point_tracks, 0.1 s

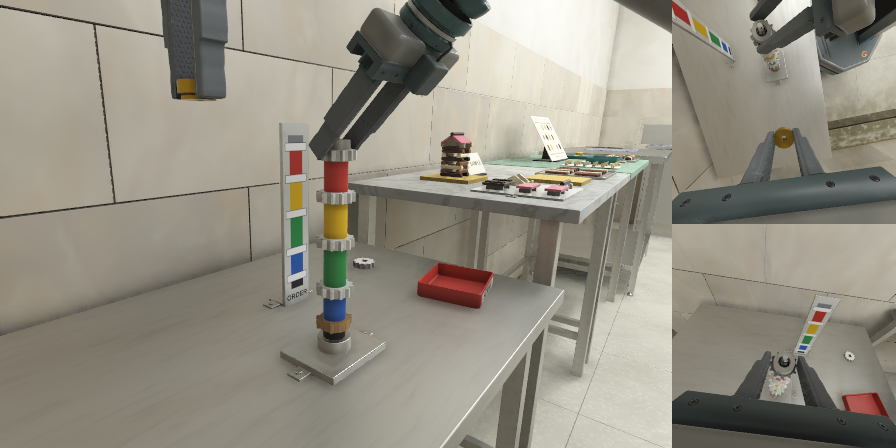R 0 -102 520, -54 58 61, 65 -17 74, 48. L -123 -123 358, -1 97 23, 73 16 -66, 33. Base. Camera 318, 1 -97 -23
0: (393.8, 67.8, 0.446)
1: (316.9, 144.4, 0.495)
2: (351.4, 143.0, 0.544)
10: (187.2, -70.2, 0.331)
11: (212.3, 82.1, 0.341)
12: (182.3, 85.9, 0.376)
base: (0.000, 0.000, 0.000)

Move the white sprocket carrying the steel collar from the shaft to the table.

0: (394.5, 49.3, 0.441)
1: (319.5, 128.5, 0.493)
2: (349.2, 128.6, 0.536)
10: (187.1, -70.6, 0.331)
11: (202.5, 83.0, 0.351)
12: (190.7, 84.5, 0.365)
